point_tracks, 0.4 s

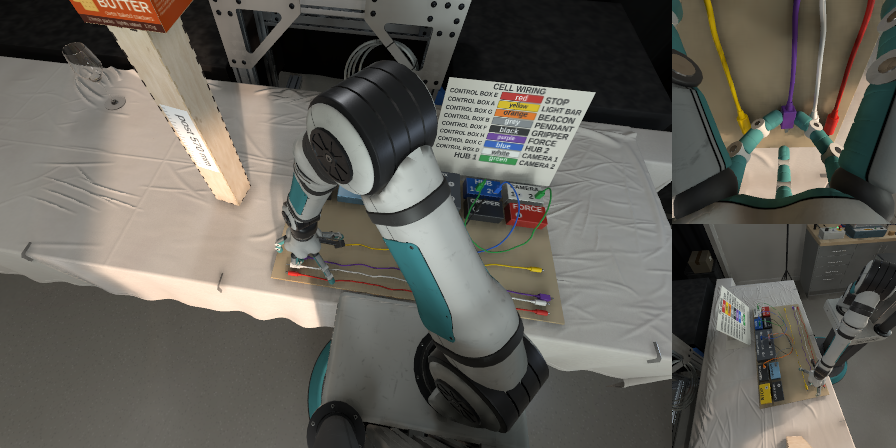R -94 88 904, -7 46 88, -90 35 -25, 125, tips 0 -118 127, 112 -37 129, 11 15 147, -43 60 149, -7 -5 142. Base. Camera 869, 0 -47 -88
0: (302.2, 235.6, 0.797)
1: (325.6, 243.8, 0.922)
2: (280.3, 262.2, 0.885)
3: (0.000, -0.118, 0.127)
4: (0.112, -0.037, 0.129)
5: (0.011, 0.015, 0.147)
6: (-0.043, 0.060, 0.149)
7: (-0.007, -0.005, 0.142)
base: (0.000, 0.000, 0.000)

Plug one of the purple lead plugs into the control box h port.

0: (302.3, 235.6, 0.799)
1: (322.7, 244.9, 0.921)
2: (283.5, 260.8, 0.889)
5: (0.004, 0.006, 0.140)
6: (-0.038, 0.053, 0.148)
7: (0.004, 0.003, 0.133)
